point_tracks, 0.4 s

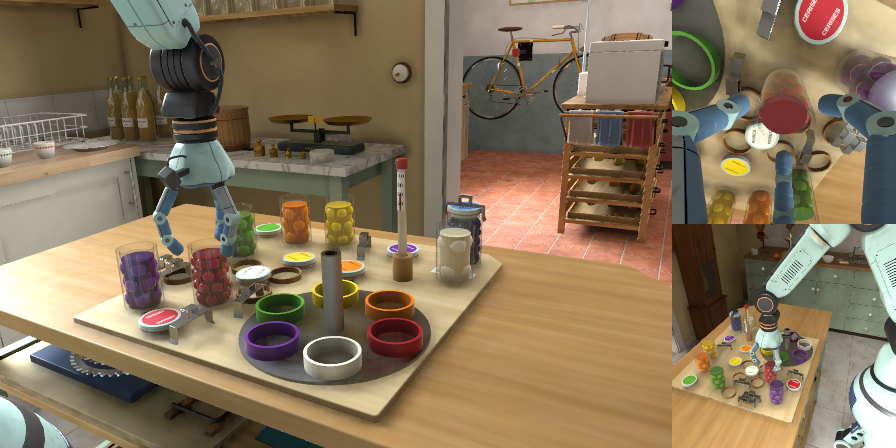R -188 25 822, 4 95 30, -75 -17 64, 70, tips 0 -43 147, 37 22 146, -37 21 146. Base. Camera 366, -4 -95 -30
0: (198.0, 159.4, 0.786)
1: (226.3, 246.3, 0.794)
2: (189.2, 234.6, 0.851)
3: (0.000, -0.043, 0.147)
4: (0.037, 0.022, 0.146)
5: (-0.037, 0.021, 0.146)
base: (0.000, 0.000, 0.000)

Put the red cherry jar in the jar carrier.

0: (199.4, 167.6, 0.790)
1: (224.5, 252.9, 0.801)
2: (193.3, 242.7, 0.850)
3: (0.000, -0.035, 0.147)
4: (0.031, 0.017, 0.146)
5: (-0.031, 0.018, 0.146)
